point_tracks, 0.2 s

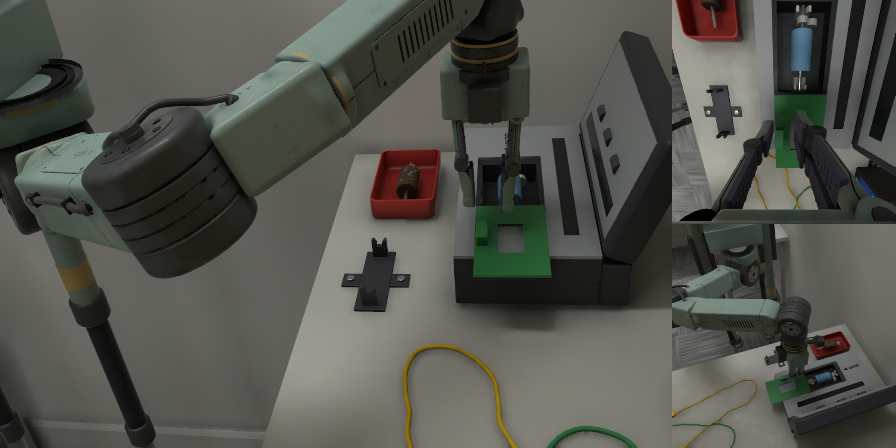R 163 -38 815, 13 83 54, 98 -1 -22, 27. Camera 544, -12 -83 -54
0: (484.1, 83.2, 0.750)
1: (464.7, 187.9, 0.820)
2: (508.9, 187.1, 0.810)

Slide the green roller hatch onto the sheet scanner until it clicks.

0: (479.1, 95.3, 0.734)
1: (459.0, 201.2, 0.803)
2: (504.0, 200.7, 0.793)
